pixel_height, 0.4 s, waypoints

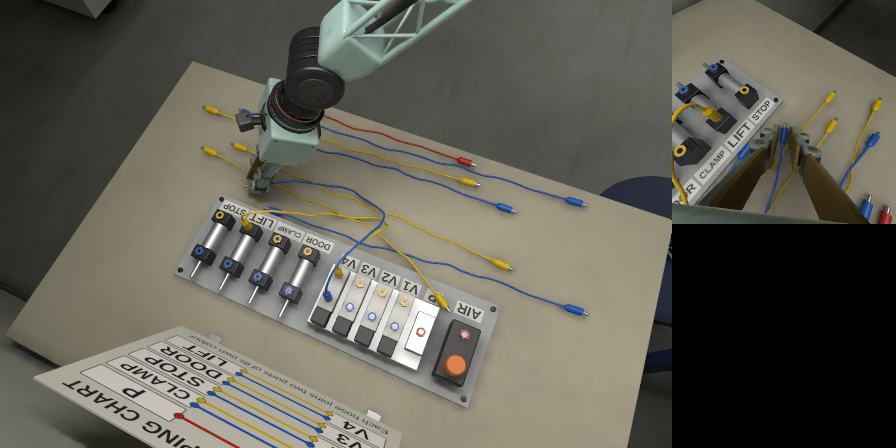R -226 808 431, -47 88 -4, -9 0 100, 19. Camera 839, -7 92 37, 100 8 0

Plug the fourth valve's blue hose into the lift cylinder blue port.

R256178030500500500481
